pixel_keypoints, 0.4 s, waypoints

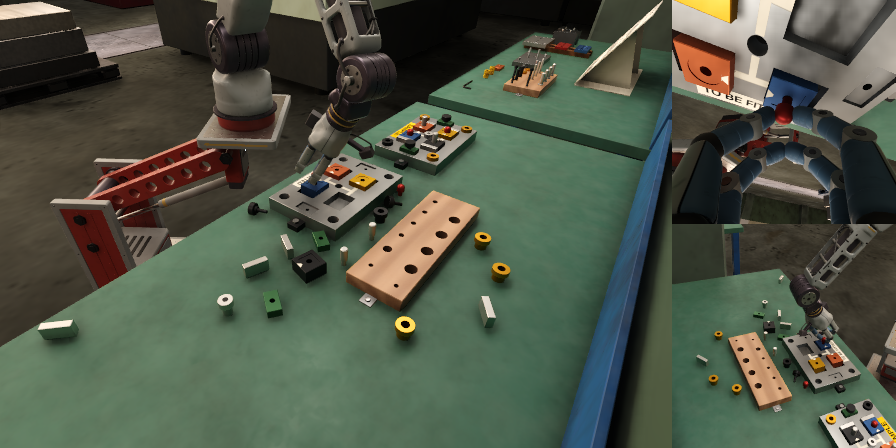R -58 -117 850, -44 51 74, -30 70 -65, 12, tips 19 -14 146, 18 14 146, -18 7 143, -18 -5 143. Base. Camera 503, 2 -79 -61

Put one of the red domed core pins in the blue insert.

R496368509474419503470428513t500512495i500483493m500494497r500506497 B500500500
